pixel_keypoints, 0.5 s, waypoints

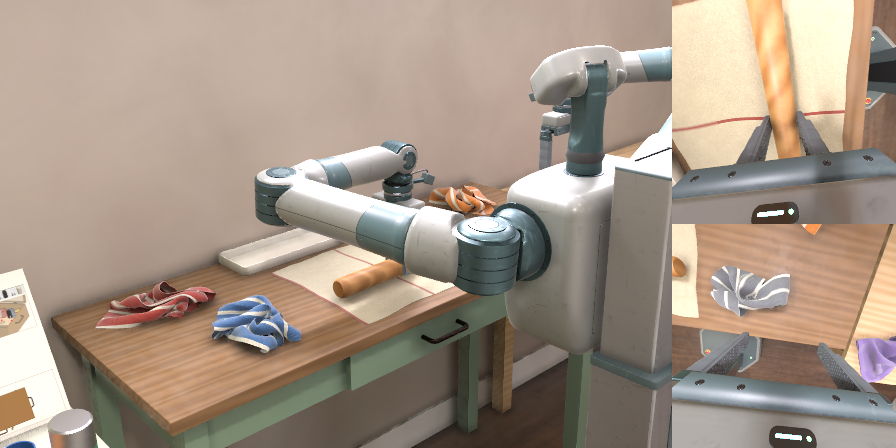R 563 -118 1983, 4 94 34, 77 -25 59, 128. L 146 96 1844, 4 94 34, 64 24 -73, 46. Base. Camera 1622, -4 -94 -34

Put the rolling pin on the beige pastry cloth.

R726357500705437500741419500 L561493501567569506556562497 B500500500
